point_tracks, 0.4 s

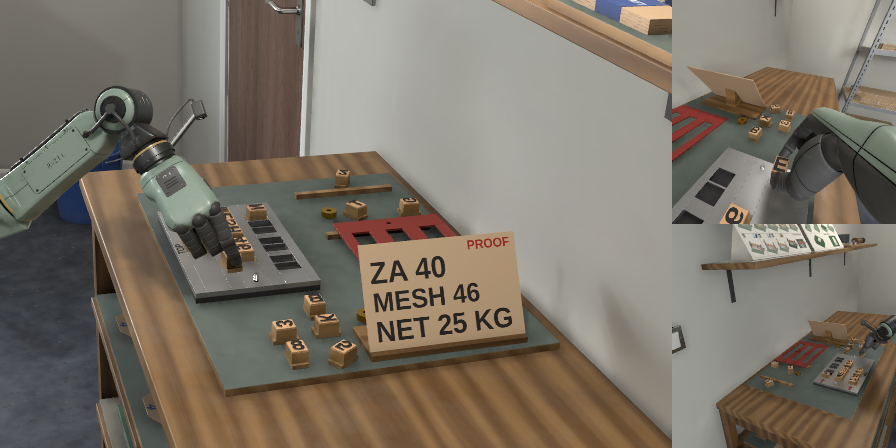R -161 41 1684, 42 75 51, 35 39 -85, 13, tips 20 34 148, 21 77 150, 8 54 76, -14 52 67. Base. Camera 819, 5 -91 -41
0: (189.0, 189.0, 1.623)
1: (225.0, 245.7, 1.698)
2: (230.7, 254.5, 1.670)
3: (0.020, 0.034, 0.148)
4: (0.021, 0.077, 0.150)
5: (0.008, 0.054, 0.076)
6: (-0.014, 0.052, 0.067)
base: (0.000, 0.000, 0.000)

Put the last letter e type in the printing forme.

0: (214.2, 175.0, 1.670)
1: (236.2, 225.0, 1.761)
2: (245.6, 228.6, 1.750)
3: (0.021, 0.046, 0.145)
4: (0.023, 0.065, 0.146)
